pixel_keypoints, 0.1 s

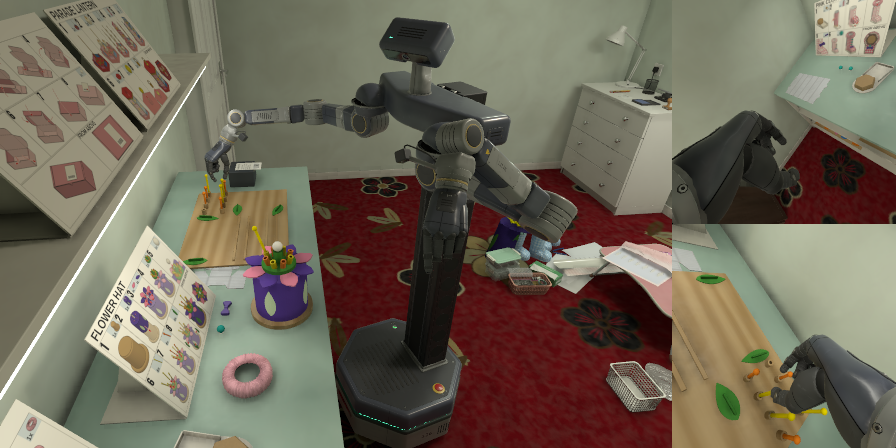R -455 -183 1735, 3 86 51, -82 31 -48, 13, tips 15 27 124, 15 67 125, 7 44 74, -10 40 66, -22 39 59. L 184 67 862, -1 85 53, 31 -50 81, 26, tips 15 -18 125, 15 -75 126, 6 -44 74, -10 -40 66, -22 -39 60. Base. Camera 1730, 0 -85 -53

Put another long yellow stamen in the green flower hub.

R377385511386426509381429512t500500500i500500500m500500500r500500500l500501499 L601470500595539503592562497t500500500i500500500m500500499r500500500l500500500
